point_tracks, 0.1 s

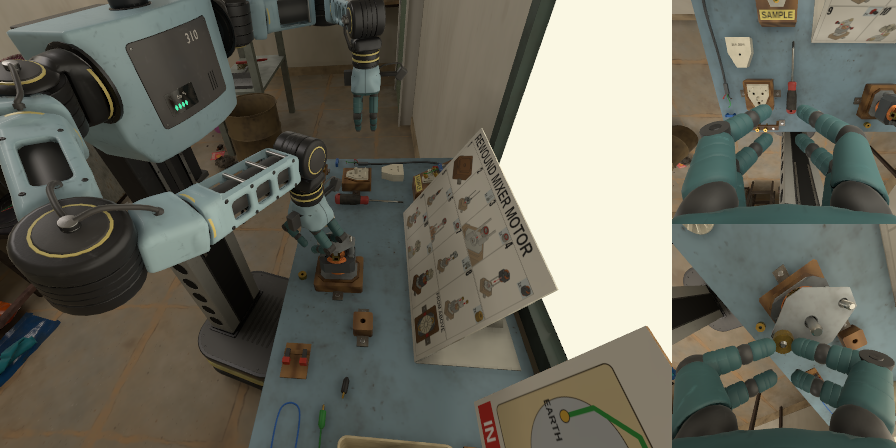R -41 46 655, 7 71 70, 79 39 -48, 13, tips 18 -15 109, 19 14 109, -19 15 109, -19 -15 109. L 76 -257 780, 7 71 70, -10 71 -70, 25, tips 19 21 131, 19 -21 131, -19 -21 131, -19 21 131. Base. Camera 619, -7 -71 -70
0: (307.7, 201.7, 0.572)
1: (309.6, 241.6, 0.663)
2: (321.3, 248.2, 0.648)
3: (0.018, -0.015, 0.109)
4: (0.019, 0.014, 0.109)
5: (-0.019, 0.015, 0.109)
6: (-0.019, -0.015, 0.109)
10: (364.8, 70.1, 0.695)
11: (364.8, 124.9, 0.764)
12: (365.4, 116.3, 0.795)
13: (0.019, 0.021, 0.131)
14: (0.019, -0.021, 0.131)
15: (-0.019, -0.021, 0.131)
16: (-0.019, 0.021, 0.131)
base: (0.000, 0.000, 0.000)

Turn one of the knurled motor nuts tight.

0: (305.7, 202.9, 0.579)
1: (309.9, 240.8, 0.673)
2: (317.2, 250.2, 0.653)
3: (0.018, -0.014, 0.110)
5: (-0.019, 0.014, 0.108)
6: (-0.019, -0.015, 0.108)
10: (364.7, 70.1, 0.695)
11: (364.7, 124.8, 0.764)
12: (365.3, 116.3, 0.795)
14: (0.019, -0.020, 0.131)
15: (-0.019, -0.020, 0.131)
16: (-0.019, 0.020, 0.131)
